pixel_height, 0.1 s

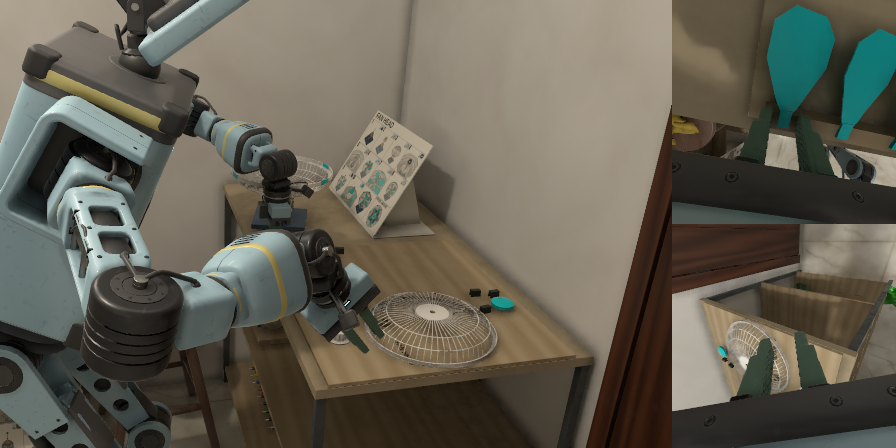R 92 580 964, 53 80 29, -68 60 -42, 23. L -106 711 1603, 0 100 0, 29 0 -96, 26. Base. Camera 754, 3 37 93, 100 -7 0

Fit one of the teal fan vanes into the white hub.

R368337173 L274244040500500500501 B500500500
